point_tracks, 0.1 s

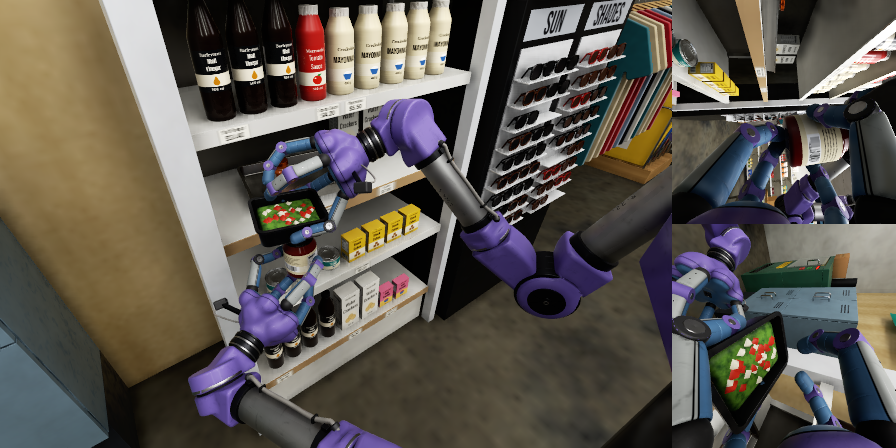R -108 -49 627, -87 48 9, -47 -87 13, 100, tips 0 -82 179, 38 0 173, 0 37 173, -58 12 178. L -75 99 733, 45 -64 62, -69 -69 -21, 46, tips 0 56 178, 9 0 176, -2 -10 177, -57 -1 178. Camera 1446, -2 -81 -59
0: (333.2, 164.6, 0.616)
1: (291.7, 224.8, 0.619)
2: (262.8, 169.3, 0.634)
3: (0.000, -0.082, 0.179)
4: (0.038, 0.000, 0.173)
5: (0.000, 0.037, 0.173)
6: (-0.058, 0.012, 0.178)
10: (269.2, 312.5, 0.659)
11: (289.8, 258.0, 0.726)
12: (311.5, 278.2, 0.741)
13: (0.000, 0.056, 0.178)
14: (0.009, 0.000, 0.176)
15: (-0.002, -0.010, 0.177)
16: (-0.057, -0.001, 0.178)

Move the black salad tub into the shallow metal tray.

0: (333.2, 156.5, 0.608)
1: (289.2, 214.0, 0.612)
2: (263.7, 164.6, 0.625)
3: (0.000, -0.061, 0.178)
6: (-0.038, -0.010, 0.173)
10: (269.2, 312.3, 0.658)
11: (292.2, 260.0, 0.727)
12: (309.1, 275.7, 0.738)
13: (0.000, 0.032, 0.170)
14: (-0.018, -0.001, 0.156)
15: (0.000, 0.017, 0.156)
16: (-0.026, 0.012, 0.168)
